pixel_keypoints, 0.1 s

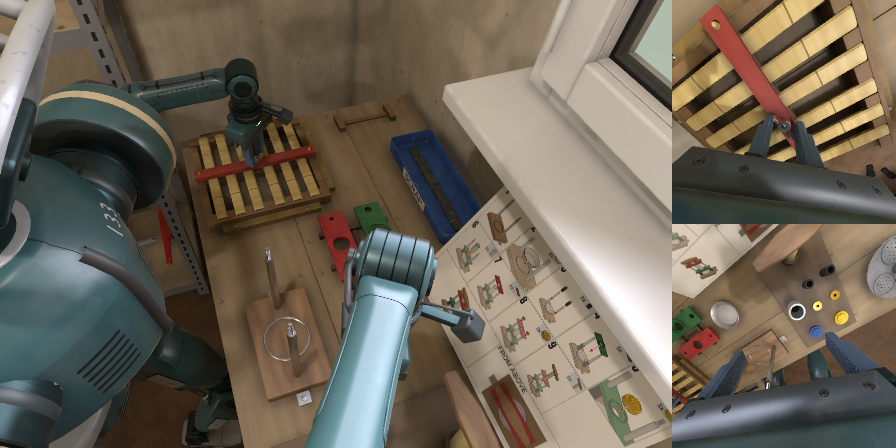R 50 164 595, -1 60 80, -2 80 -60, 110. L -185 -155 1094, -1 60 80, -44 71 -54, 29. Base. Camera 845, 1 -60 -80

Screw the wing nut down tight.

R548630500 L411336500411403505426392494 B500500500
